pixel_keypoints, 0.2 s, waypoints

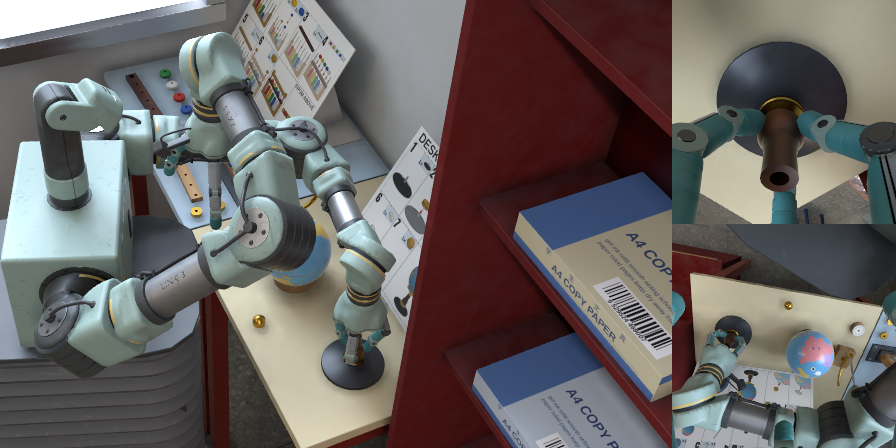R -193 -62 1618, -7 71 70, -10 -71 70, 142, tips 0 -82 147, 71 41 147, -71 41 147. L 37 228 1878, -7 70 71, 97 -11 21, 27, tips 0 19 146, 20 -13 146, -19 -10 146. Base. Camera 1533, 7 -71 -70

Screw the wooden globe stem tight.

R377353500 L524621501526687496511678505t500478488i471519480m530514481 B500500500
